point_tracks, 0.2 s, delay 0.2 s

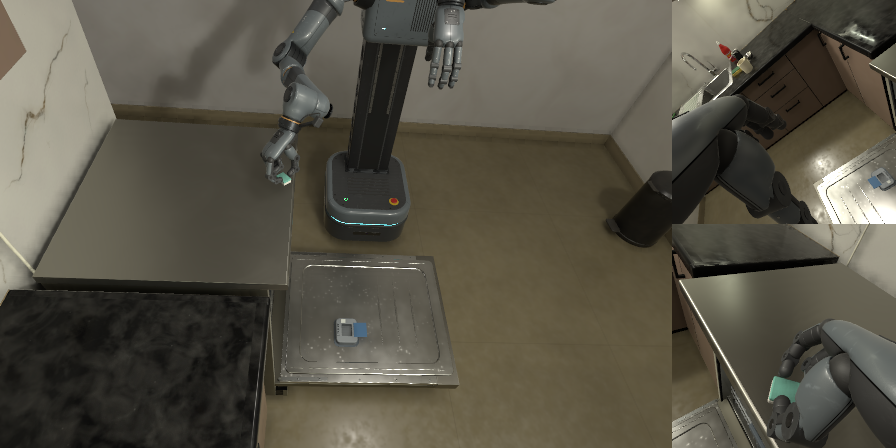R -145 -126 1169, 15 81 57, -82 43 -39, 11, tips 17 27 108, 25 62 109, 6 45 64, -13 42 57. L 234 -376 1010, -9 64 76, -2 -77 64, 96, tips 17 13 122, 29 -106 123, 6 -107 125, -18 -107 121. Camera 1720, 9 -64 -76
0: (273.2, 138.6, 1.101)
1: (288.0, 176.0, 1.175)
2: (278.6, 180.2, 1.163)
3: (0.017, 0.027, 0.108)
4: (0.025, 0.062, 0.109)
5: (0.006, 0.045, 0.064)
6: (-0.013, 0.042, 0.057)
10: (446.1, 17.3, 0.919)
11: (427.9, 55.4, 1.048)
12: (435.9, 80.8, 0.973)
13: (0.017, 0.013, 0.122)
14: (0.029, -0.106, 0.123)
15: (0.006, -0.107, 0.125)
16: (-0.018, -0.107, 0.121)

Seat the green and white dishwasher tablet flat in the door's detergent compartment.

0: (300.2, 152.5, 1.074)
1: (314.4, 187.7, 1.155)
2: (309.7, 191.8, 1.144)
3: (0.018, 0.031, 0.106)
4: (0.025, 0.056, 0.106)
10: (446.1, 17.1, 0.919)
11: (427.9, 55.3, 1.048)
12: (435.9, 80.7, 0.973)
